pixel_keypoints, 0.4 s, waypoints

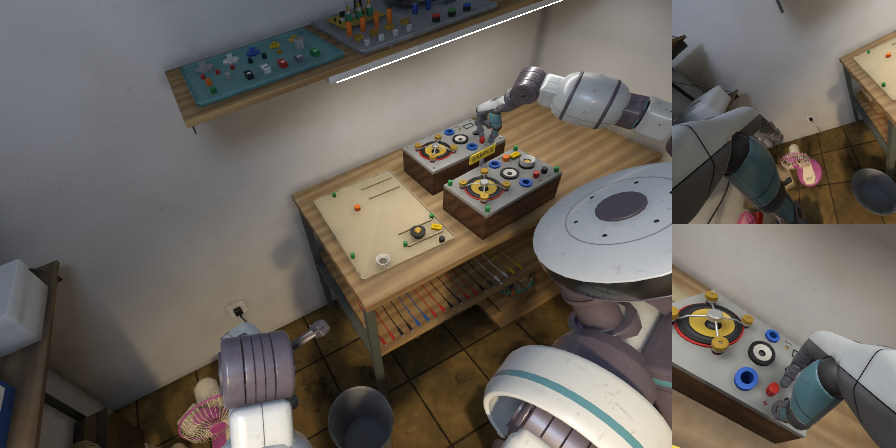R 546 -321 1379, 15 71 69, -44 -58 69, 11, tips 22 36 153, 23 81 155, 8 55 93. L -127 270 695, 16 71 69, 69 43 -59, 119, tips 21 14 152, 30 -130 154, 6 -130 154. Base. Camera 944, -16 -71 -69

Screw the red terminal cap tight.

R647324499647372496639366501t500500500i499500500m500499500 L409671500453759500410685500 B500500500
